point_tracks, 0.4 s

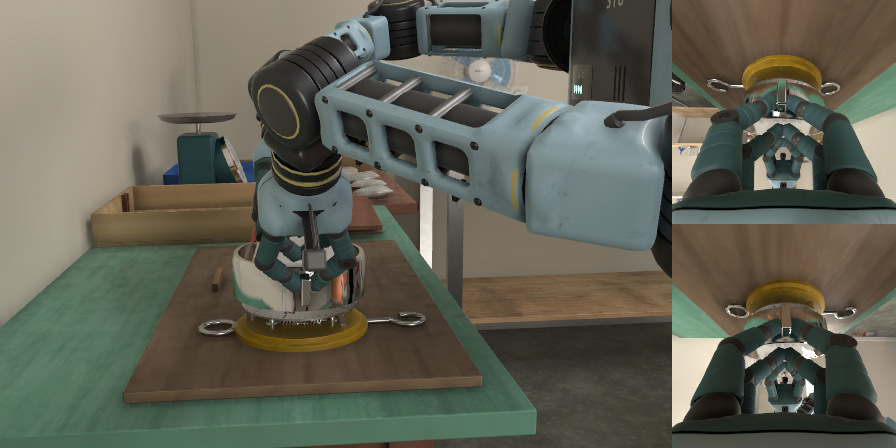R -52 11 857, 9 90 -43, 99 -5 12, 3, tips 18 -8 130, 19 12 131, -19 6 130, -19 -4 130. L -34 41 715, -7 64 76, -99 4 -12, 4, tips 18 7 130, 19 -12 131, -19 -5 130, -19 4 130. Base. Camera 290, -2 -98 -21
0: (284.7, 146.7, 0.909)
1: (281.2, 232.8, 0.855)
2: (300.9, 231.8, 0.858)
3: (0.018, -0.008, 0.130)
4: (0.019, 0.012, 0.131)
5: (-0.019, 0.006, 0.130)
6: (-0.019, -0.004, 0.130)
10: (304.7, 181.8, 0.623)
11: (288.8, 265.0, 0.714)
12: (312.4, 263.9, 0.717)
13: (0.018, 0.007, 0.130)
14: (0.019, -0.012, 0.131)
15: (-0.019, -0.005, 0.130)
16: (-0.019, 0.004, 0.130)
base: (0.000, 0.000, 0.000)

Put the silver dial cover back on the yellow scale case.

0: (285.5, 169.7, 0.916)
1: (283.2, 256.4, 0.863)
2: (299.8, 255.6, 0.865)
3: (0.019, 0.011, 0.119)
4: (0.019, -0.018, 0.112)
5: (-0.019, -0.021, 0.112)
6: (-0.019, 0.023, 0.111)
10: (306.2, 214.4, 0.630)
11: (292.0, 293.1, 0.720)
12: (311.9, 292.0, 0.723)
13: (0.019, -0.011, 0.120)
14: (0.019, 0.019, 0.112)
15: (-0.019, 0.021, 0.112)
16: (-0.019, -0.022, 0.112)
